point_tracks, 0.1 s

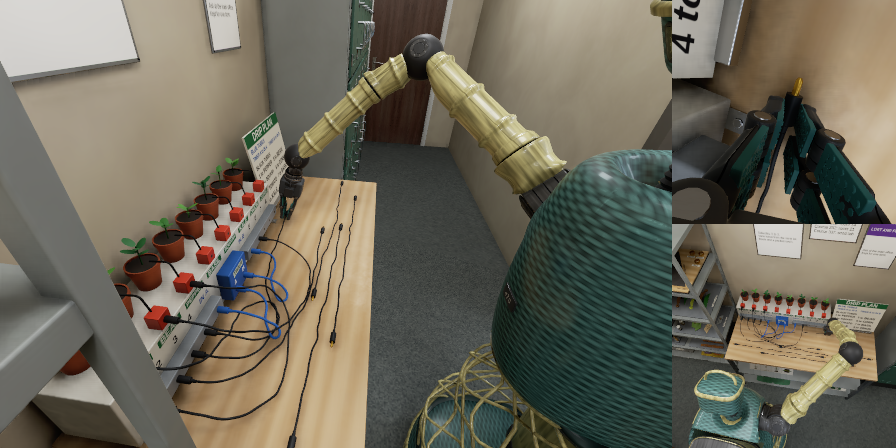R -188 -45 1174, -24 80 56, 97 25 5, 12. Base. Camera 652, 3 -83 -55
0: (290.8, 184.0, 1.107)
1: (281.7, 210.1, 1.173)
2: (290.0, 212.3, 1.174)
base: (0.000, 0.000, 0.000)

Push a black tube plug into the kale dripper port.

0: (295.4, 174.7, 1.084)
1: (287.4, 202.3, 1.150)
2: (292.6, 203.7, 1.151)
